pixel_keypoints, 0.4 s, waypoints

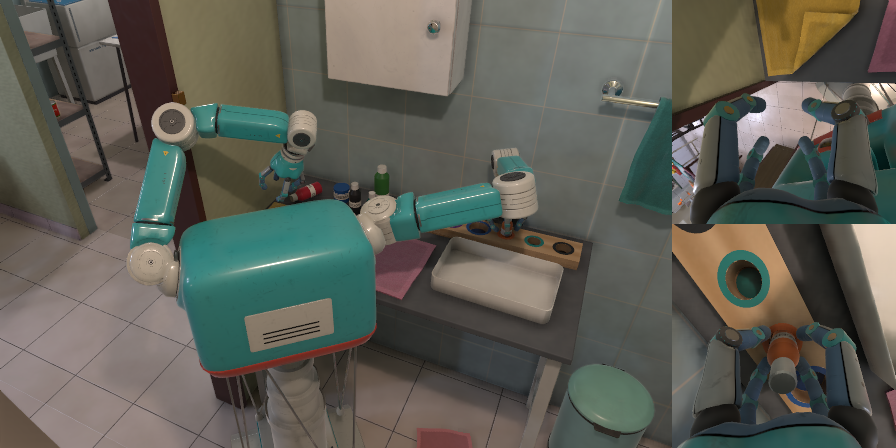R 510 12 1588, 15 89 43, -97 4 26, 41, tips 0 -28 123, 27 0 123, 0 26 123, -27 0 123. L -153 -97 1403, -35 58 74, 92 7 38, 56, tips 0 34 123, 35 0 123, 0 -35 123, -35 0 123. Base. Camera 1020, -3 -81 -59

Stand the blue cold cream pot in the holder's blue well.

R668449500681503499655504500t500499500i502500500m500503500r497500500 L454398500456446501427442499t500500500i500500500m500500500r500500500 B500500500
